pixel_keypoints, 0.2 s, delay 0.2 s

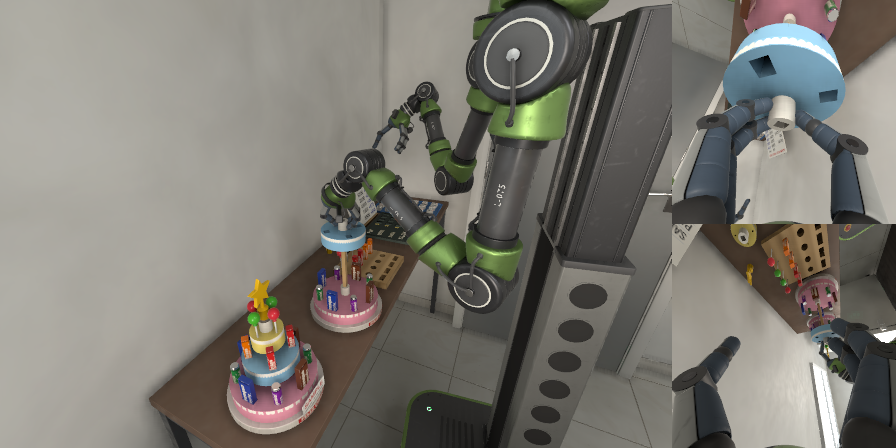R 196 -298 1209, -43 90 -2, 65 29 -70, 100, tips 0 -59 146, 12 58 147, -12 58 147. L 17 -5 910, 10 58 81, -99 1 12, 21, tips 0 18 145, 12 -20 146, -12 -19 146. Base. Camera 1514, -5 -90 -42

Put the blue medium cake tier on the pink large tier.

R563342500537381503563386496t500499500i500500500m500500500 L500462510500502507509502508t500488496i500510497m500512496 B500500500
